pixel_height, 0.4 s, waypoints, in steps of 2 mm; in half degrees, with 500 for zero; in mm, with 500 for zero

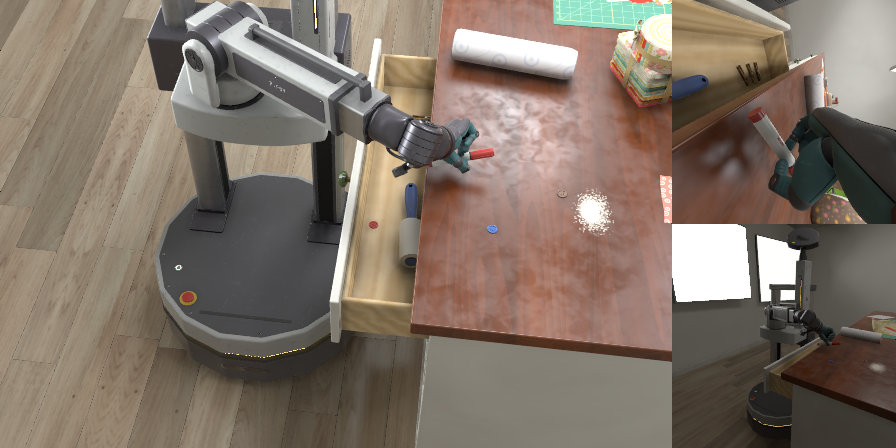R 250 1325 1236, 62 78 0, 0 0 100, 0, tips 18 34 104, 19 61 105, 7 33 76, -8 29 69, -17 31 62. Camera 2259, -1 78 63, 100 2 0

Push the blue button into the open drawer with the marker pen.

R500179474500508499500t500501498i501495498m500499499r500500499l501500501
